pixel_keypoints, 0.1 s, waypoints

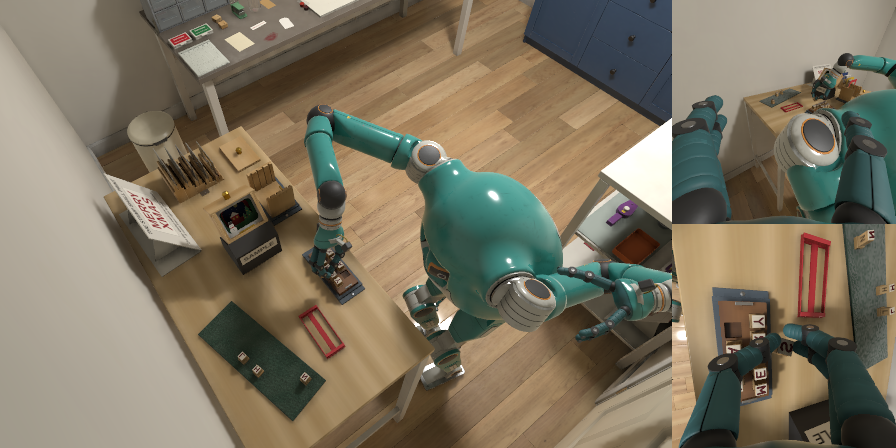R -23 130 1291, -5 87 50, -74 30 -60, 7, tips 0 -12 145, 12 7 144, -12 16 147. L 505 166 990, -99 7 10, -1 -83 56, 126, tips 0 75 145, 12 -74 147, -12 -74 147. Base. Camera 1245, -3 -55 -84

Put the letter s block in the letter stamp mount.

R504506509506559507503563509t500505497i500500500m500492497 L795610499 B500500500
